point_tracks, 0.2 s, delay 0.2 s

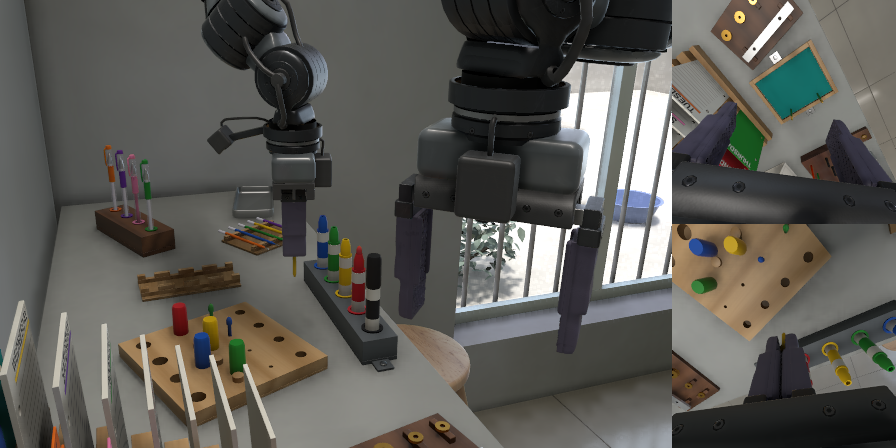R -52 25 820, -1 94 34, -7 -34 94, 6. L 101 58 436, -1 94 34, 90 15 -40, 94. Base. Camera 442, 1 -94 -34
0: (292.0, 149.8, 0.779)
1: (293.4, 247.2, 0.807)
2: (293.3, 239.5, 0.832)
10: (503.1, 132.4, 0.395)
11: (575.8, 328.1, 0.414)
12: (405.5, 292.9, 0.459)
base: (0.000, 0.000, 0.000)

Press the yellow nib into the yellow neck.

0: (339.4, 112.4, 0.826)
1: (339.2, 204.9, 0.858)
2: (338.1, 200.2, 0.876)
10: (502.8, 132.3, 0.395)
11: (575.6, 328.0, 0.413)
12: (405.3, 292.9, 0.459)
